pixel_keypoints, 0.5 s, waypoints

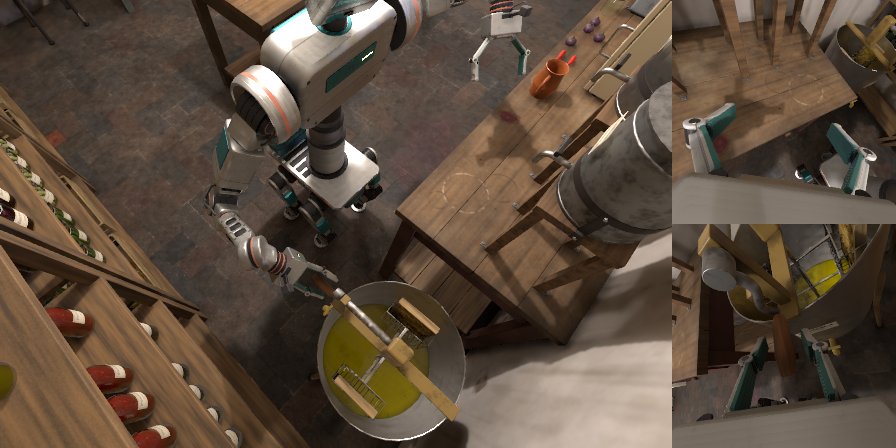R -34 191 1021, 69 44 58, -62 77 15, 58. L 517 -463 1049, 13 92 37, -98 17 -8, 144. Camera 1446, 0 -40 -92

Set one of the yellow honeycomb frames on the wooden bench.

R443563458482570461467599462 L662219500
